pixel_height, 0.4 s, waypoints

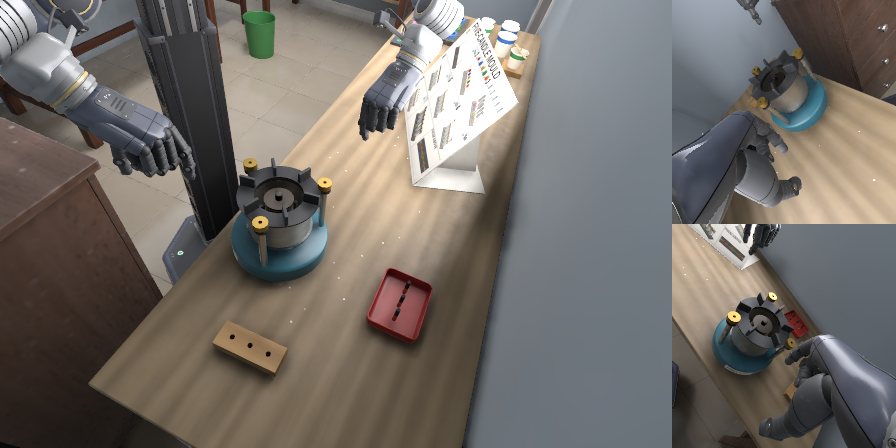R -232 402 414, 0 100 0, 100 0 -1, 54, tips 15 0 125, 15 94 125, 7 43 74, -10 40 66, -21 39 60. L 124 458 636, 0 100 0, 66 0 75, 21, tips 15 -22 125, 15 -72 125, 7 -43 74, -10 -40 66, -21 -39 60. Base. Camera 649, 8 77 63, 100 -10 0

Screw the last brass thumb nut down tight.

R130201210500470500499t500500500i500500500m500500500l500500500 L373129191t500500500i500500500m500500500r500500500l500500500 B500500500
